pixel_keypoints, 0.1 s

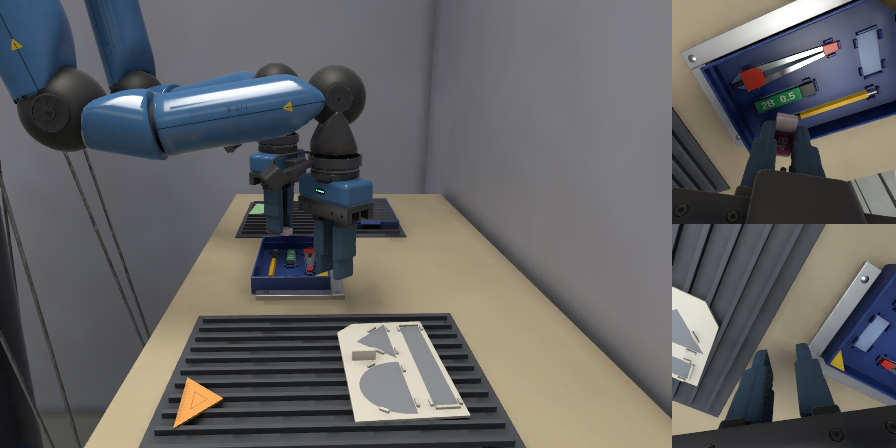R -2 56 705, -1 96 29, -67 -22 71, 24. L -96 -1 883, -1 96 29, -48 25 -84, 18. Base. Camera 317, 1 -96 -29

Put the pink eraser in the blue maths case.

R504439450514583447495567455 L447397467445507474450502459 B500500500
